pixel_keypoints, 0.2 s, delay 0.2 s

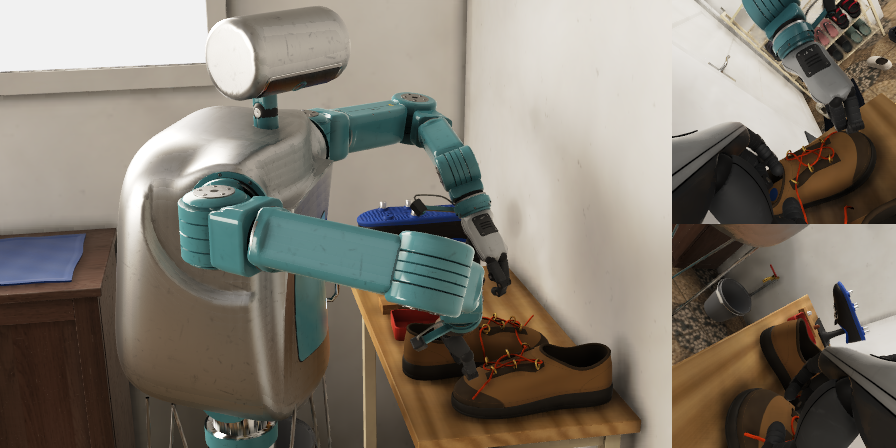R 214 242 1532, 35 86 37, -21 -31 93, 17, tips 17 25 106, 17 69 108, 6 43 74. L 267 117 1612, 13 91 40, -40 -33 86, 17, tips 17 -24 106, 17 -70 108, 6 -44 74. Base. Camera 817, -2 -95 -32

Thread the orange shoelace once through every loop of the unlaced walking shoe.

R629584462656687461647670465t500500500i500500500m500500499 L647506500646593499656604502t500500500i500500500m500500500
